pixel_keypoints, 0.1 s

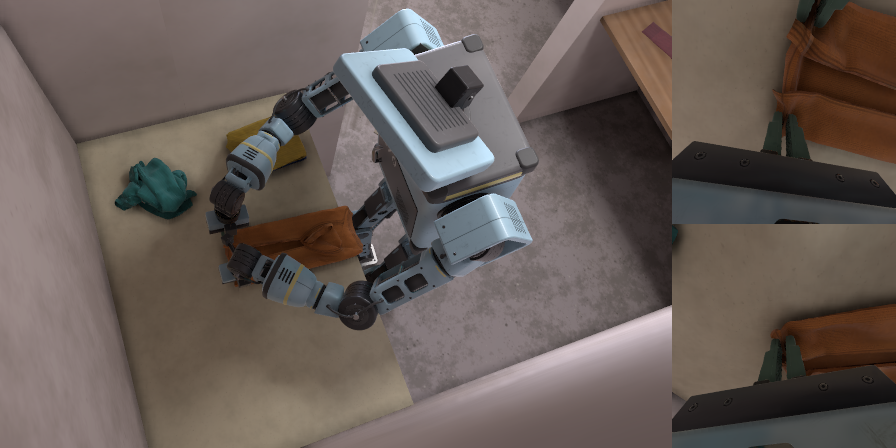R -314 36 1712, -15 51 85, 93 -21 29, 8. L -277 148 1675, -23 26 94, 93 -23 29, 7. Base. Camera 1670, 11 -36 -93

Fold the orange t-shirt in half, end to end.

R399479496389515493401512496 L414559496409571494402573495 B500500500
